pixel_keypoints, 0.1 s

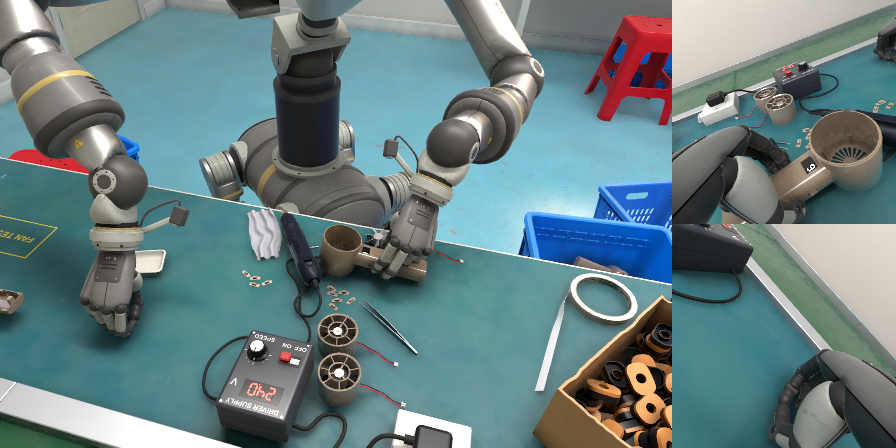R -286 142 700, -2 76 65, -7 65 -76, 0, tips 15 33 90, 16 45 91, 6 36 60, -8 34 53, -18 33 48. L 71 56 761, -38 65 66, 19 -64 74, 26, tips 13 -19 105, 20 -58 106, 5 -58 105, -9 -35 47, -18 -35 43. Camera 1316, 2 -76 -65

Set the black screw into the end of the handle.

R274560502301640501295656501t501502499i501497500m500500498r500500498l501500499 L584475500547542493544564507t503473490i498516495m500514495r500500500l500500500
